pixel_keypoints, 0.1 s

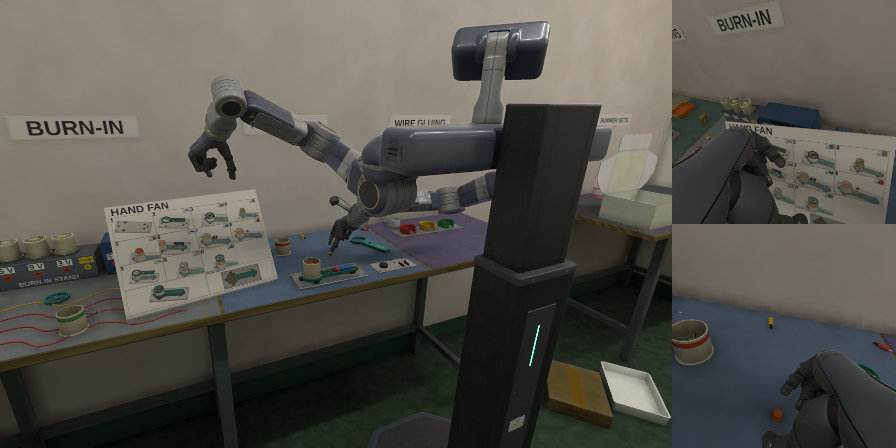R -16 75 1273, -43 88 23, -16 -32 93, 28, tips 15 17 125, 15 76 125, 7 44 73, -10 40 65, -21 39 59. L -301 -131 912, 12 77 63, 94 13 -33, 37, tips 15 -11 124, 15 -82 126, 7 -44 74, -10 -40 66, -21 -39 60. Base. Camera 533, 1 -95 -32

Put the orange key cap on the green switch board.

R509487501496533506494527498t500502500i500498500m500500501r499500501l500500501 L368359500394425498374422501t500500500i500500500m500500500r500500500l500500500 B500500500
